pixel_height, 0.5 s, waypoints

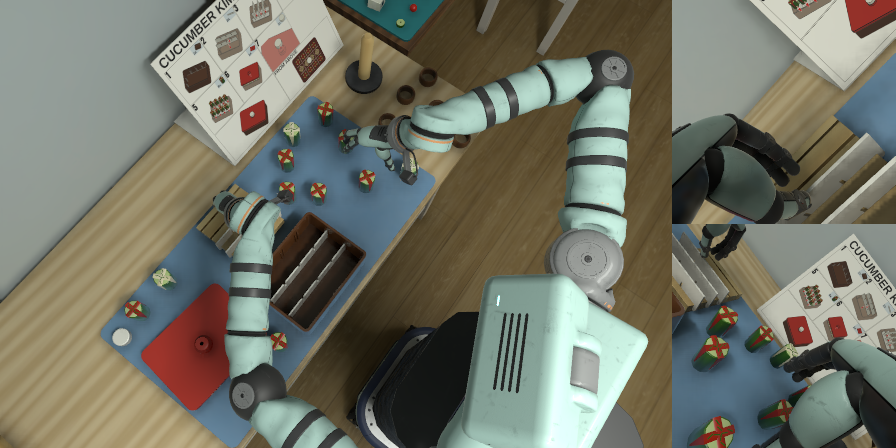R 76 941 454, 0 100 0, -89 0 46, 81, tips 13 -10 103, 18 89 104, 3 90 105. L -198 1021 357, 1 100 -1, 80 -1 -60, 14, tips 13 -26 104, 18 -53 105, 4 -53 105. Base. Camera 1105, 1 95 31, 100 -1 0

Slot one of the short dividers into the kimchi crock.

R368156164t500500500i500500500 L235217067501501501496t500497500i500504500m500503500 B500500500
